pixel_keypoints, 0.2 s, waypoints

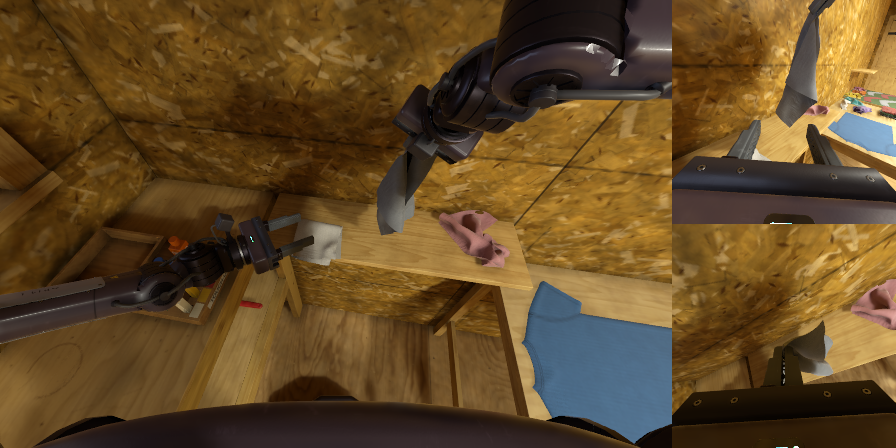R 136 -144 468, -6 -7 100, 83 55 8, 2. L -75 12 579, 88 -32 36, 47 69 -54, 60. Base. Head 0 52. Camera 1635, 0 -62 -79

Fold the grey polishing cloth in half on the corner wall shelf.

R604347489567375492575383491 L408531503469523501458490491 B500500500 E500500
